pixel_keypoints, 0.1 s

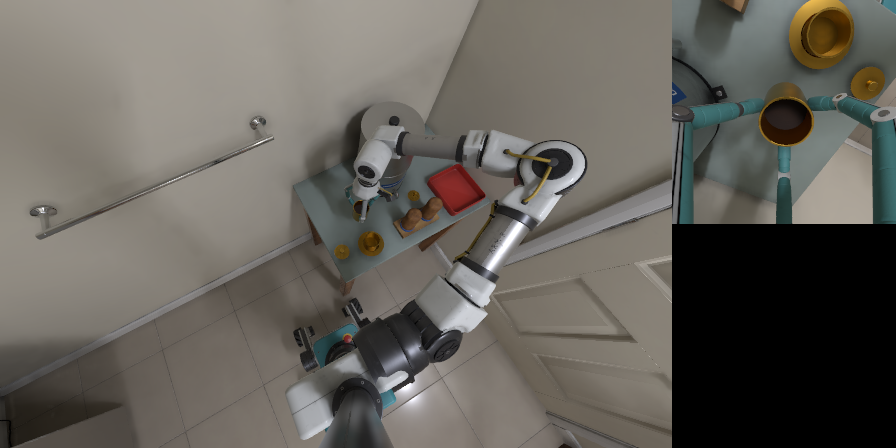R 91 -57 943, 0 35 94, -89 42 -16, 52, tips 0 -30 199, 29 18 199, -28 16 199. Base. Camera 985, 0 -36 -93

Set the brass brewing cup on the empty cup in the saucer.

R537469448539486453524496455t500520495i473482492m526485492 B500500500
